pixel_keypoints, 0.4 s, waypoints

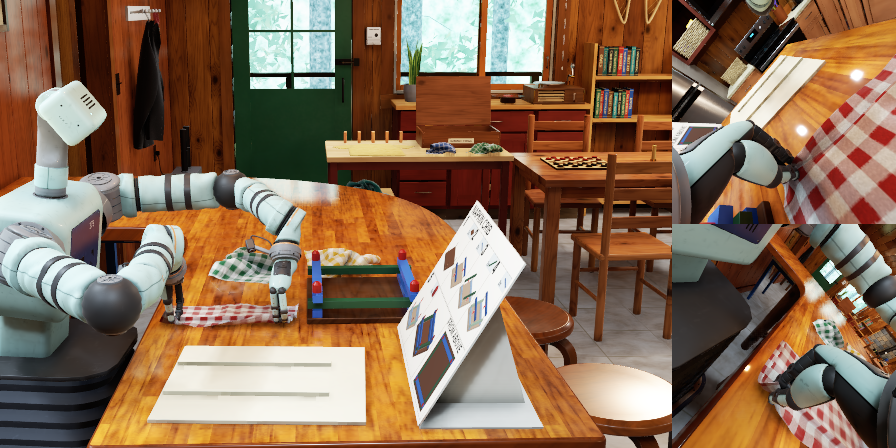R -334 186 1742, 0 97 25, 5 -25 97, 0, tips 12 31 106, 18 42 105, 2 41 106. L -116 189 1735, 0 97 25, -1 -25 97, 0, tips 12 -31 105, 17 -43 106, 2 -42 105. Base. Camera 1626, 0 -97 -24

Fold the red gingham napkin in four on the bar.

R334551501335637501337632501t504533484i496480490m502489493 L441552501443633501442639501t504469485i498520490m502510494 B500500500
